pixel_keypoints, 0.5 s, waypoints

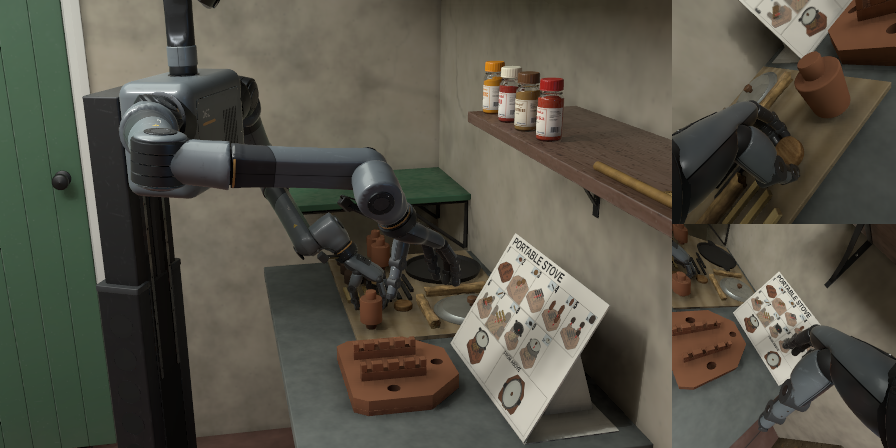R 144 105 1395, 3 95 31, 79 -21 57, 96, tips 17 -13 122, 29 106 123, 6 107 125, -18 107 121. L 86 208 2019, 4 95 31, -98 -3 21, 40, tips 17 -17 124, 26 -74 124, 6 -72 124, -13 -41 60. Base. Camera 845, -3 -95 -31

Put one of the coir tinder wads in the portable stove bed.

R580491501555600501604575500t500500500i500500500m500500500r500500500 L531532494524597493541598495t501489499i500505499m500505499r500499497 B500500500
